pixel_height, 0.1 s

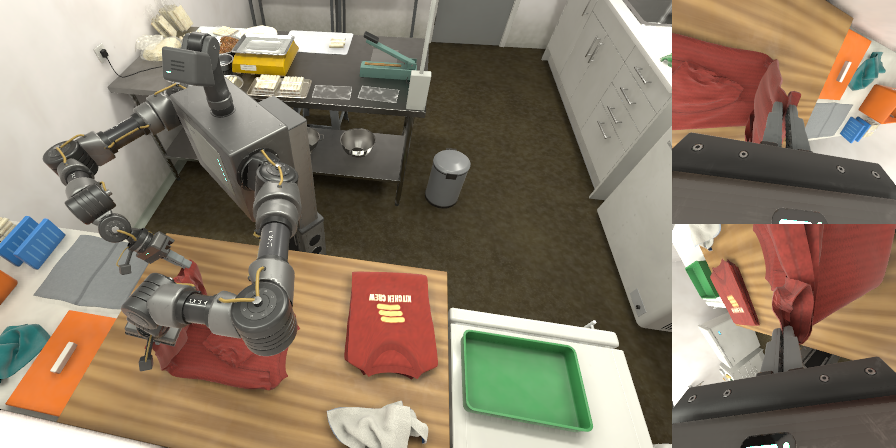R -468 864 521, 64 77 -9, -76 64 11, 2. L -488 863 301, -41 91 6, -90 -42 13, 7. Base. Camera 1143, -2 79 61, 100 3 0

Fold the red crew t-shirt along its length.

R181261280500504500502 L148335280500504500499 B500500518
